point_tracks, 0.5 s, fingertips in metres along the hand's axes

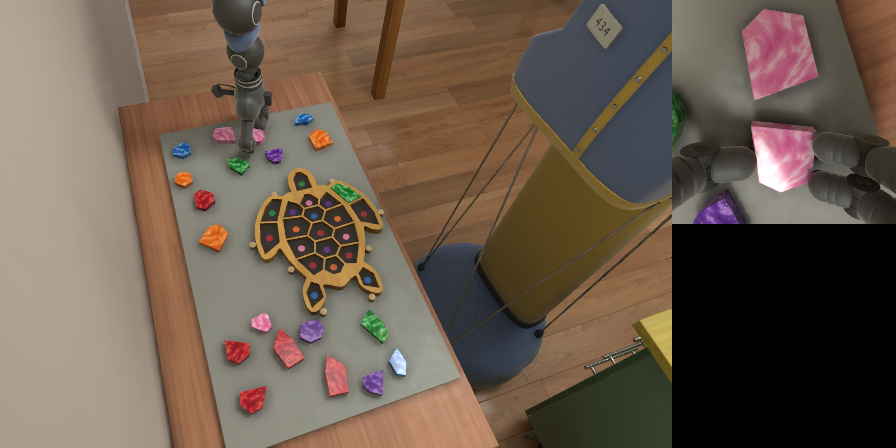R -206 -222 1225, -8 50 86, 13 -85 51, 37, tips 0 -31 158, 15 29 160, -15 29 160. Camera 1813, 8 -53 -84
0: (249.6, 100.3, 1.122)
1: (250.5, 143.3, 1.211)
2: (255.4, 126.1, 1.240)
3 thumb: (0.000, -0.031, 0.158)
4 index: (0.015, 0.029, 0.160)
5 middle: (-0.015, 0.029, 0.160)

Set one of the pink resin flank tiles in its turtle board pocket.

0: (261.4, 100.8, 1.070)
1: (259.5, 142.7, 1.163)
2: (269.5, 131.3, 1.183)
3 thumb: (0.000, -0.027, 0.157)
4 index: (0.015, 0.026, 0.160)
5 middle: (-0.015, 0.027, 0.159)
